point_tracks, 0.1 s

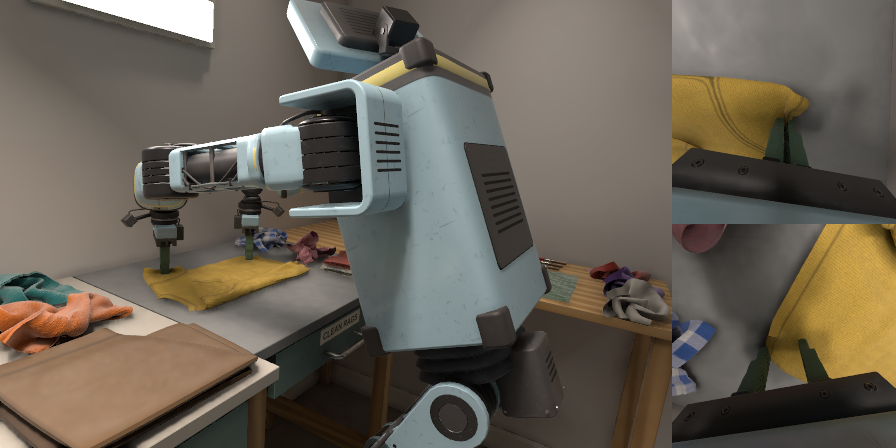R -258 88 1281, -6 98 18, 22 19 -96, 40. L -442 115 1113, -7 98 19, -45 -20 87, 4. Base. Camera 1192, 7 -98 -19
0: (249.1, 212.7, 1.259)
1: (247.8, 250.0, 1.309)
2: (248.3, 255.2, 1.252)
10: (163.5, 222.1, 1.090)
11: (163.2, 266.4, 1.124)
12: (164.2, 269.1, 1.103)
base: (0.000, 0.000, 0.000)

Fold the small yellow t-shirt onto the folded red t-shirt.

0: (249.1, 213.0, 1.260)
1: (247.8, 250.3, 1.310)
2: (248.3, 255.5, 1.253)
10: (163.4, 223.7, 1.091)
11: (163.2, 267.9, 1.124)
12: (164.1, 270.6, 1.103)
